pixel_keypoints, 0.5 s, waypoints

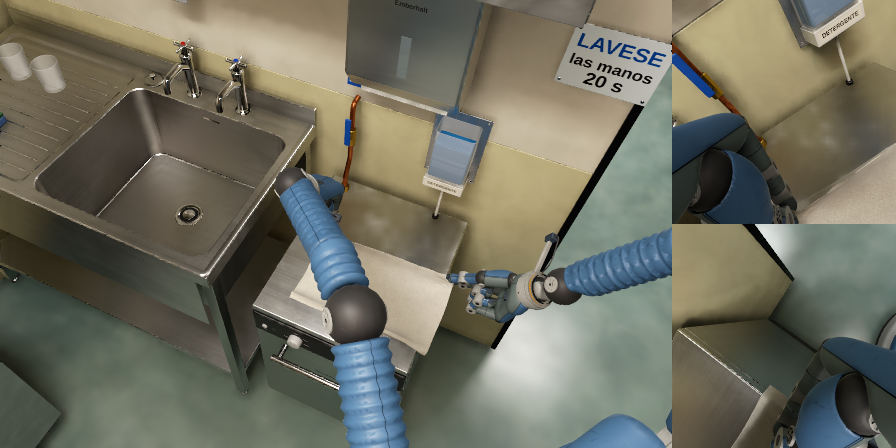R 324 152 1453, -85 -16 51, 34 57 75, 0, tips 25 63 200, 31 84 200, 11 72 101, -19 70 89. L -33 9 1538, -6 66 75, -42 66 -62, 0, tips 26 -61 199, 33 -83 201, 11 -72 101, -19 -69 90. Camera 1335, 2 -60 -80

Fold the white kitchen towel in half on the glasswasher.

R664598501619581501620586501t503528490i504475490m500500500r500500499 L490459500486507500489500500t503475491i502524490m500500500r500500500
